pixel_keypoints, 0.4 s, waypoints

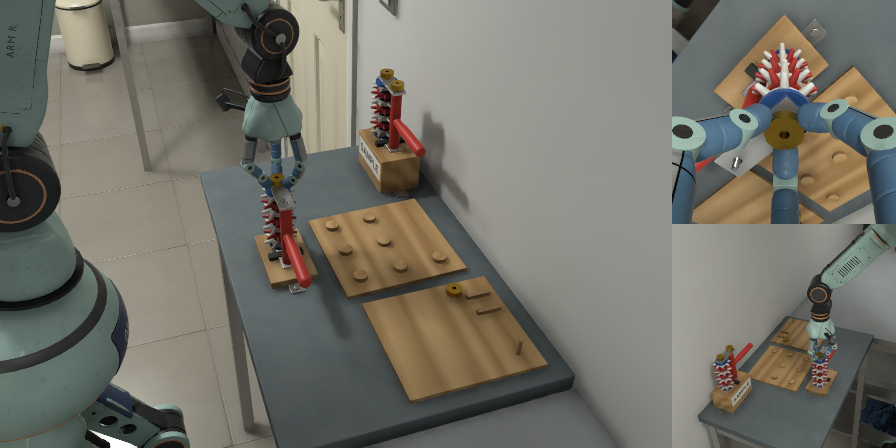R -96 -76 1110, 1 79 61, 84 -34 43, 20, tips 0 -17 146, 16 9 146, -15 10 146. Base. Camera 771, 0 -79 -61

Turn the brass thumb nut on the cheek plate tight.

R436330499432427510448430489t500510496i488494494m509491495 B500500500
